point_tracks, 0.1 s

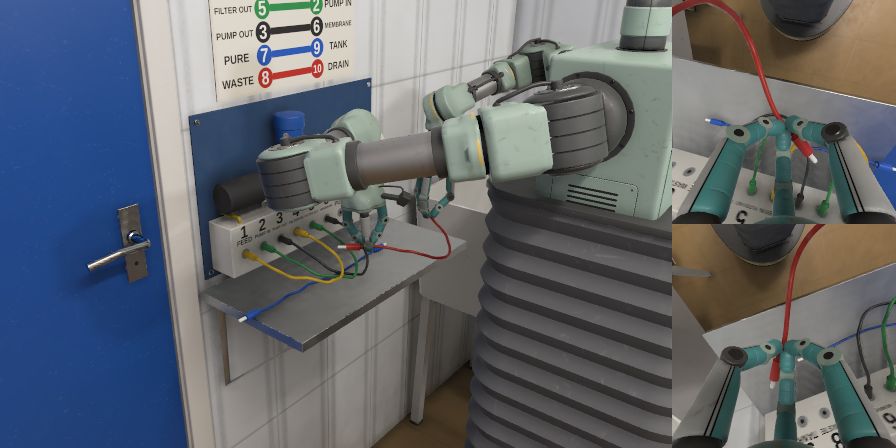R 211 -28 1396, -10 96 25, -99 -9 -5, 1, tips 0 -11 146, 8 4 146, -1 6 142. L 65 38 1241, 13 86 50, -1 50 -86, 1, tips 0 11 146, 4 -5 143, -7 -5 143. Base. Camera 628, -1 -92 -39
0: (434.9, 158.6, 1.365)
1: (431.9, 211.1, 1.396)
2: (422.8, 210.2, 1.395)
3: (0.000, -0.011, 0.146)
4: (0.008, 0.004, 0.146)
5: (-0.001, 0.006, 0.142)
10: (360.8, 189.1, 1.181)
11: (367.5, 244.3, 1.232)
12: (367.1, 238.8, 1.250)
13: (0.000, 0.011, 0.146)
14: (0.004, -0.005, 0.143)
15: (-0.007, -0.005, 0.143)
base: (0.000, 0.000, 0.000)

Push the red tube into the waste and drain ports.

0: (435.9, 153.5, 1.396)
1: (434.1, 205.2, 1.425)
2: (422.0, 204.3, 1.419)
3: (0.000, 0.008, 0.135)
4: (-0.014, -0.008, 0.129)
5: (0.012, -0.006, 0.131)
10: (374.3, 177.9, 1.237)
11: (380.7, 231.4, 1.286)
12: (382.8, 224.6, 1.308)
13: (0.000, -0.008, 0.135)
14: (-0.012, 0.007, 0.130)
15: (0.011, 0.007, 0.130)
